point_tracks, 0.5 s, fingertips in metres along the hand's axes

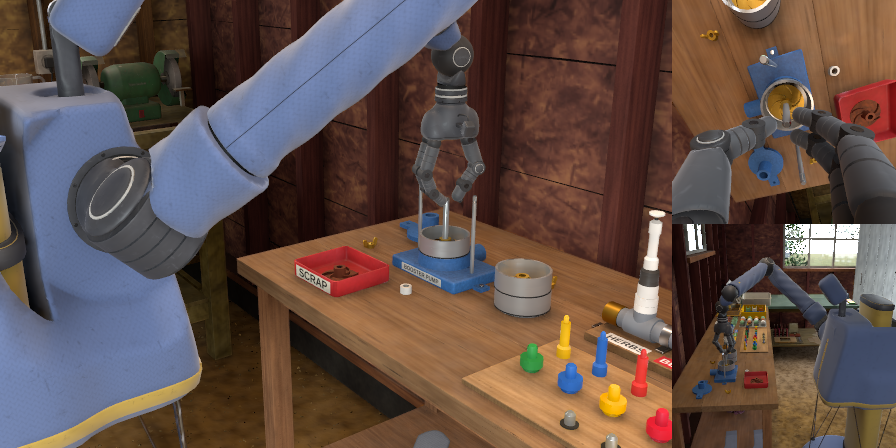R 218 -61 1492, 2 94 33, -97 10 -22, 17, tips 0 -20 176, 15 20 178, -15 19 178. Base. Camera 594, -2 -95 -32
0: (449.0, 131.0, 1.452)
1: (456.1, 190.8, 1.496)
2: (438.1, 192.6, 1.488)
3 thumb: (0.000, -0.020, 0.176)
4 index: (0.015, 0.020, 0.178)
5 middle: (-0.015, 0.019, 0.178)
base: (0.000, 0.000, 0.000)

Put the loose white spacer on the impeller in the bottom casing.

0: (433.3, 124.5, 1.409)
1: (441.4, 186.4, 1.453)
2: (422.2, 188.2, 1.444)
3 thumb: (0.000, -0.021, 0.176)
